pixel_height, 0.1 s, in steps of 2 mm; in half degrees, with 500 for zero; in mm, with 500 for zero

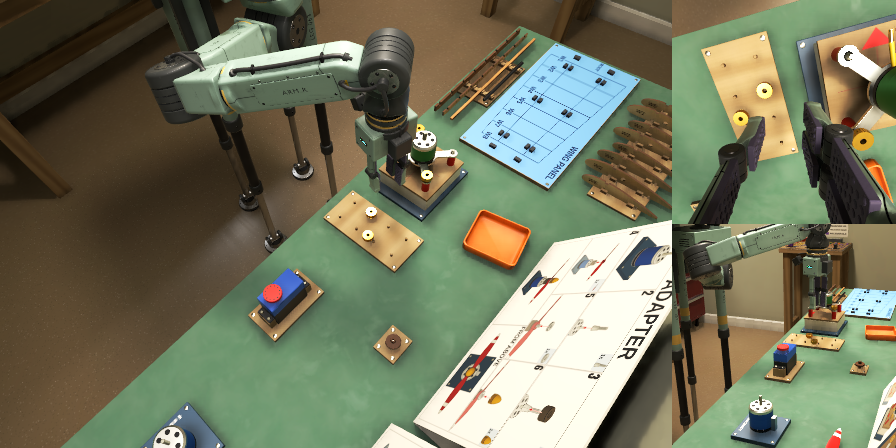R 37 663 507, 1 100 0, 85 -1 53, 32. Camera 1648, -7 85 53, 100 8 0

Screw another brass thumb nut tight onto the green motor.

R376181488500455500500
